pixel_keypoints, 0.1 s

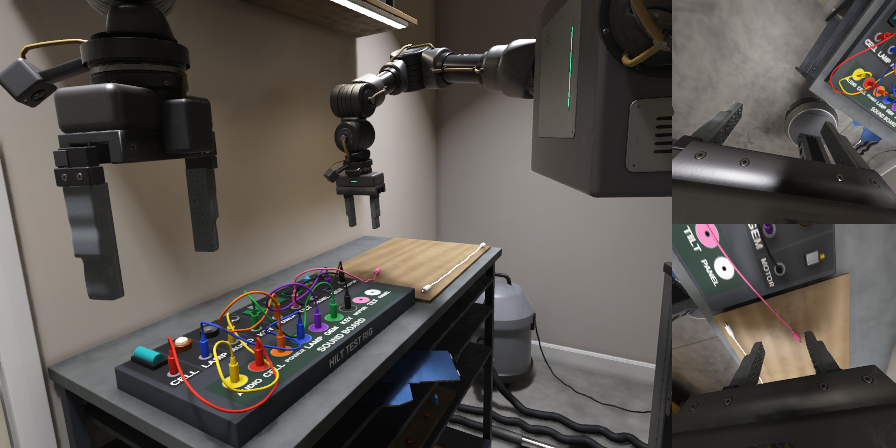R 68 -4 1042, 12 96 26, -80 -7 60, 57. L -133 24 331, 5 98 19, 25 -20 95, 110. Base. Camera 364, -5 -98 -19

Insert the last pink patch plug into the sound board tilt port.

R523439510548505532517501531 L306306500 B500500500
